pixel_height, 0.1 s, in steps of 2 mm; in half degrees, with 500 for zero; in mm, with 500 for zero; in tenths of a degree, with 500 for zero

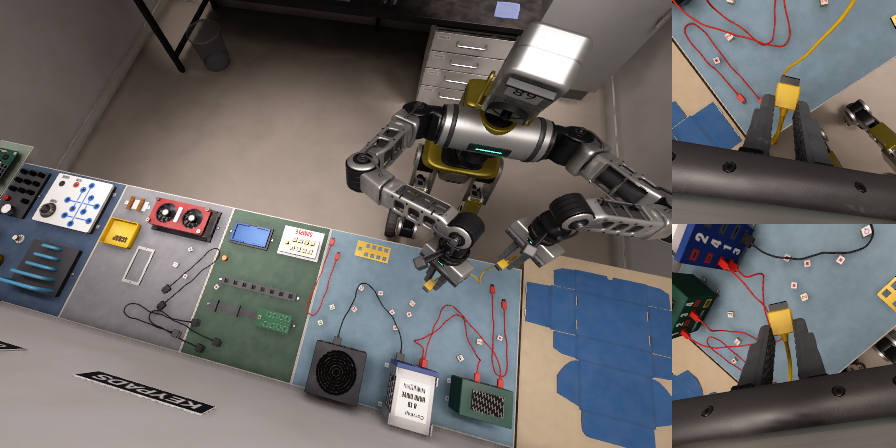R 211 806 135, -11 93 -34, -61 21 77, 20. L 407 804 186, -22 94 -27, -48 13 87, 20. Base. Camera 1935, -5 94 34, 100 5 0

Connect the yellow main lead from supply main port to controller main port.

R432273566500486505480 L511261567499482503480
